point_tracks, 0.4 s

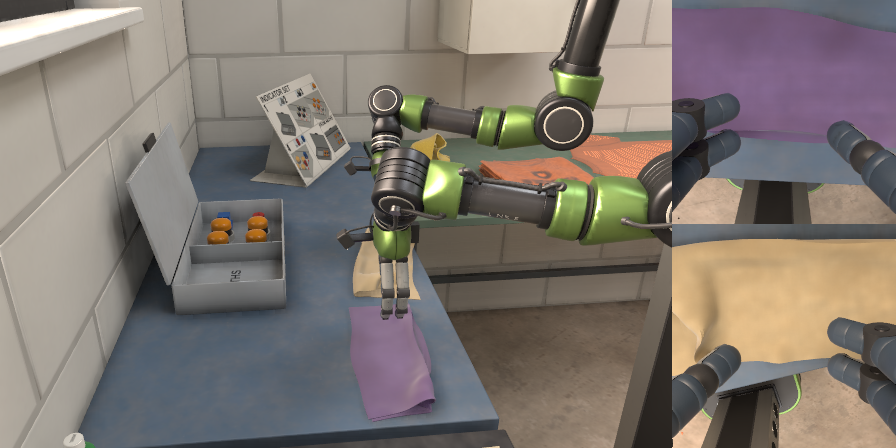R 103 -8 1208, 1 91 41, 9 -41 91, 50, tips 0 -34 146, 12 33 146, -12 33 147. L 87 121 919, 1 91 40, -7 -40 91, 50, tips 0 34 145, 12 -33 147, -12 -33 147. Base. Camera 594, -1 -91 -41
0: (384.5, 165.5, 1.159)
1: (383.0, 226.0, 1.176)
2: (383.3, 212.7, 1.240)
3: (0.000, -0.034, 0.146)
4: (0.012, 0.033, 0.146)
5: (-0.012, 0.033, 0.147)
10: (390.7, 230.2, 0.870)
11: (385.3, 286.6, 0.951)
12: (391.9, 309.2, 0.887)
13: (0.000, 0.034, 0.145)
14: (0.012, -0.033, 0.147)
15: (-0.012, -0.033, 0.147)
base: (0.000, 0.000, 0.000)

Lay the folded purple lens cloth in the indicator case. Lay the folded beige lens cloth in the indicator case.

0: (384.1, 185.2, 1.176)
1: (382.7, 244.5, 1.194)
2: (382.9, 230.5, 1.257)
10: (390.0, 254.9, 0.888)
11: (384.8, 308.2, 0.968)
12: (391.2, 331.9, 0.905)
